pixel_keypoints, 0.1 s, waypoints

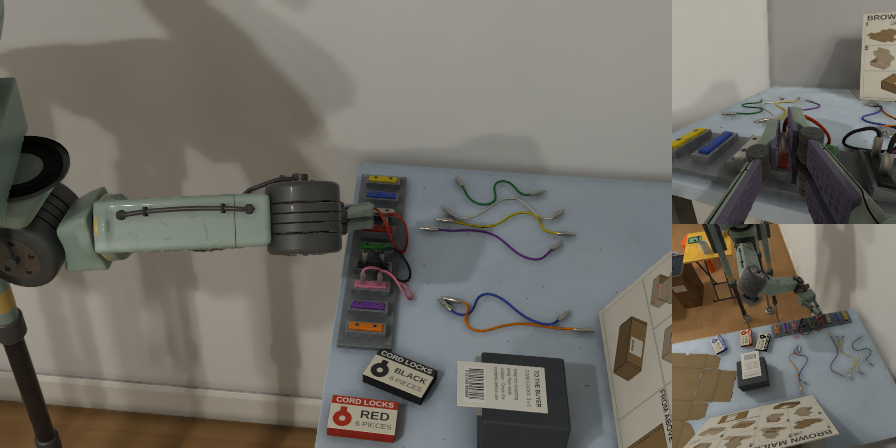R 43 -18 1524, 99 -10 11, 15 64 -76, 7. Base. Camera 1015, 0 -77 -64

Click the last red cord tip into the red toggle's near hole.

R451504505523490504525501507 B500499500
